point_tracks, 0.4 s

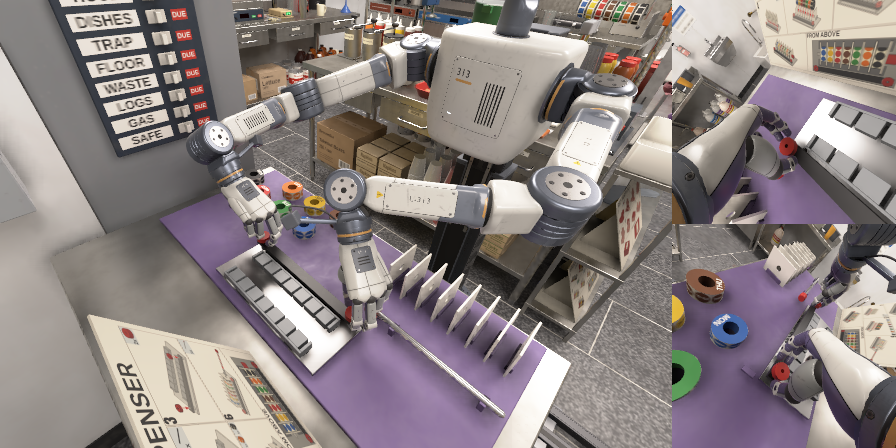R -163 23 742, -4 76 65, 81 40 -43, 33, tips 15 23 124, 24 71 125, 6 71 126, -10 40 66, -22 39 59. L 32 159 594, -3 76 65, -33 -62 71, 32, tips 15 -23 124, 24 -70 126, 6 -70 125, -10 -40 66, -21 -39 60. Base. Camera 568, 4 -76 -65
0: (256.5, 189.2, 0.664)
1: (254.5, 228.4, 0.753)
2: (271.1, 238.1, 0.730)
3: (0.015, 0.023, 0.124)
4: (0.024, 0.071, 0.125)
5: (0.006, 0.071, 0.126)
6: (-0.010, 0.040, 0.066)
7: (-0.022, 0.039, 0.059)
10: (358.0, 266.0, 0.516)
11: (347.6, 299.8, 0.612)
12: (358.1, 323.0, 0.575)
13: (0.015, -0.023, 0.124)
14: (0.024, -0.070, 0.126)
15: (0.006, -0.070, 0.125)
16: (-0.010, -0.040, 0.066)
17: (-0.021, -0.039, 0.060)
base: (0.000, 0.000, 0.000)

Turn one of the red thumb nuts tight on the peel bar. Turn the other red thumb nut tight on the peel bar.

0: (255.9, 189.8, 0.665)
1: (257.6, 230.9, 0.749)
2: (266.8, 236.6, 0.736)
3: (0.016, 0.035, 0.122)
4: (0.023, 0.063, 0.124)
5: (0.006, 0.064, 0.124)
6: (-0.010, 0.040, 0.064)
7: (-0.021, 0.039, 0.058)
10: (357.1, 266.4, 0.516)
11: (349.3, 304.9, 0.604)
12: (354.7, 317.9, 0.583)
13: (0.015, -0.030, 0.124)
14: (0.024, -0.063, 0.125)
15: (0.006, -0.060, 0.125)
17: (-0.021, -0.039, 0.059)
